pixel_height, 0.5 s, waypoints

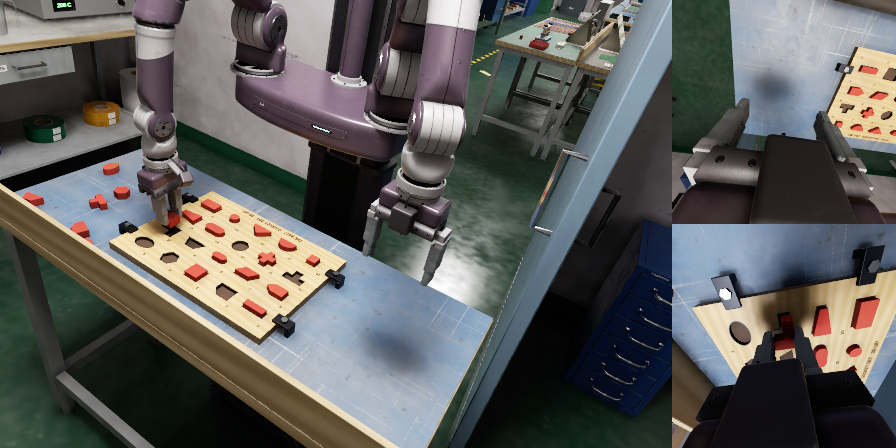R -285 624 888, 7 100 3, 52 -6 85, 29. L 166 447 586, 0 100 -1, -84 0 55, 94. Base. Camera 682, 8 55 83, 99 -15 0

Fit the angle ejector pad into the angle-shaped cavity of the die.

R169217054500503496471 L397260235500500500500 B500500500
